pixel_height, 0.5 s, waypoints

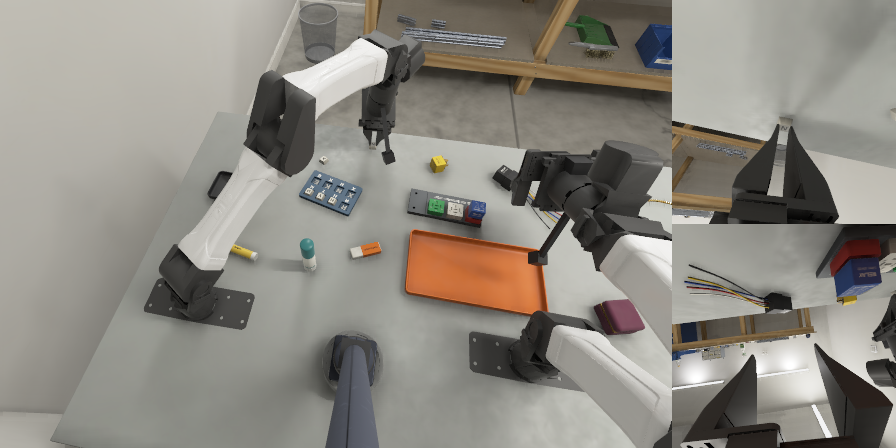R 378 519 392, 7 46 89, -100 5 5, 75. L 92 609 596, -1 94 34, -100 -2 2, 13. Camera 629, 0 86 51, 100 0 0

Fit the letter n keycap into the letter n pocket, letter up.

R534186110 L356150061509522484499
